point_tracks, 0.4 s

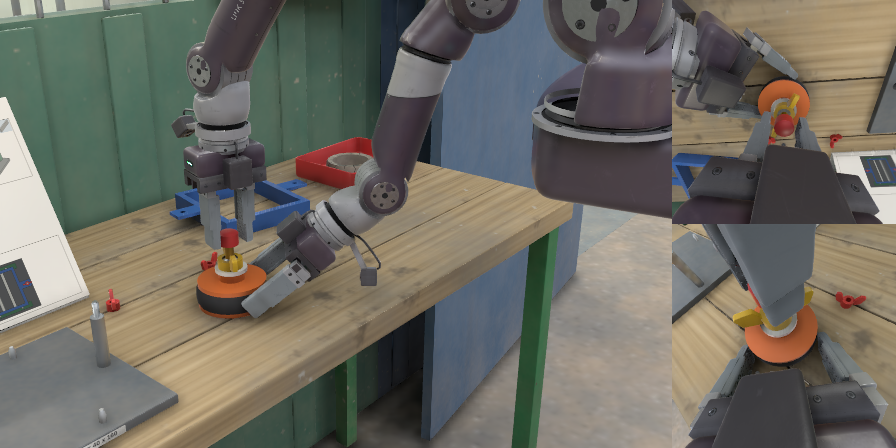R -111 88 1082, -77 62 18, -9 -38 92, 92. L -143 13 1049, 0 93 38, -83 21 -52, 37. Base. Camera 1312, -1 -92 -38
0: (320.8, 233.3, 1.060)
1: (254.1, 306.0, 1.030)
2: (254.4, 269.3, 1.133)
10: (223.1, 146.6, 1.003)
11: (208.6, 237.7, 1.034)
12: (246.8, 228.4, 1.063)
base: (0.000, 0.000, 0.000)

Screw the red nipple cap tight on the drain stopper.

0: (320.4, 235.1, 1.062)
1: (254.4, 306.1, 1.038)
2: (254.7, 273.4, 1.129)
10: (222.4, 146.9, 1.003)
11: (220.8, 235.1, 1.043)
12: (234.0, 231.6, 1.054)
